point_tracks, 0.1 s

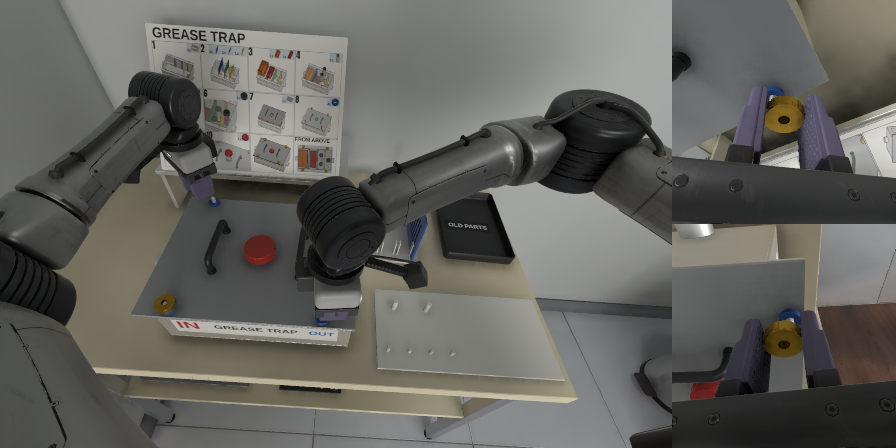R -6 113 449, -6 66 75, 8 75 -66, 27. L -265 -72 592, -6 66 75, -70 -56 44, 28. Base. Camera 615, 6 -66 -75
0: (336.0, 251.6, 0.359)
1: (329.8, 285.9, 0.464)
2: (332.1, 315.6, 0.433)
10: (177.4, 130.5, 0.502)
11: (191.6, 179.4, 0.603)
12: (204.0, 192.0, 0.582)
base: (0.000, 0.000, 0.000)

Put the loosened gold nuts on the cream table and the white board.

0: (373.6, 243.3, 0.364)
1: (361.6, 287.0, 0.460)
2: (360.7, 299.1, 0.447)
10: (148.2, 132.6, 0.487)
11: (173.5, 185.3, 0.583)
12: (174.0, 192.4, 0.571)
